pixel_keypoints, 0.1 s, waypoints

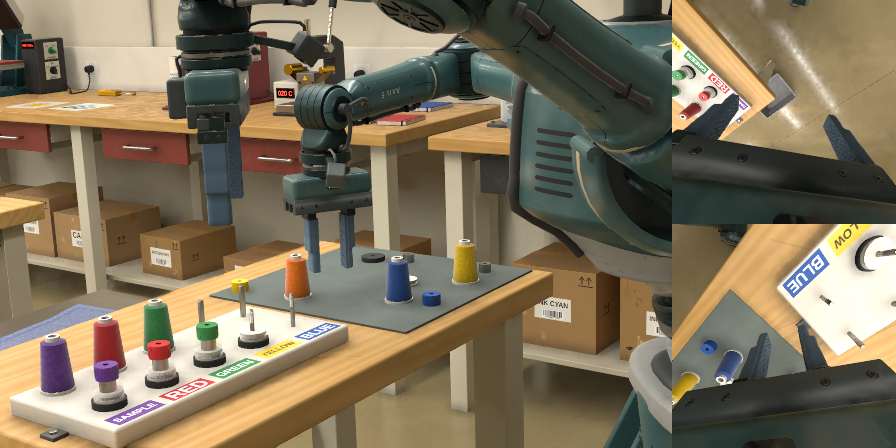R -7 50 1514, 4 97 22, -92 12 -36, 36. L -102 -24 1033, 5 97 22, 0 22 -98, 110. Base. Camera 479, -5 -97 -22

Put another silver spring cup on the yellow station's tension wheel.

R540406547560526545527533547 L381266500 B500500500
